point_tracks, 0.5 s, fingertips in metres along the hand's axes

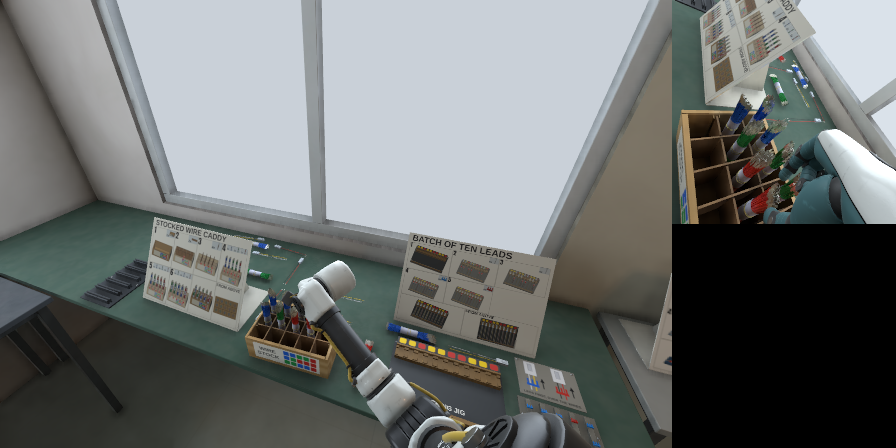R -75 241 798, -5 85 53, -47 -49 73, 19, tips 15 23 125, 15 71 126, 6 44 75, -10 40 65, -21 39 60. Base. Head -40 32. Camera 1573, 0 -85 -53
0: (308.2, 277.7, 0.735)
1: (310.9, 315.1, 0.784)
2: (305.2, 305.2, 0.813)
3 thumb: (0.015, 0.023, 0.125)
4 index: (0.015, 0.071, 0.126)
5 middle: (0.006, 0.044, 0.075)
6 ring: (-0.010, 0.040, 0.065)
7 little: (-0.021, 0.039, 0.060)
base: (0.000, 0.000, 0.000)
head: (-0.700, 0.551)

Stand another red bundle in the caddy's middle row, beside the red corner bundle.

0: (314.8, 271.0, 0.709)
1: (321.6, 309.3, 0.760)
2: (312.7, 300.9, 0.786)
4 index: (0.015, 0.070, 0.126)
5 middle: (0.006, 0.044, 0.074)
6 ring: (-0.010, 0.040, 0.066)
7 little: (-0.021, 0.039, 0.059)
head: (-0.698, 0.551)
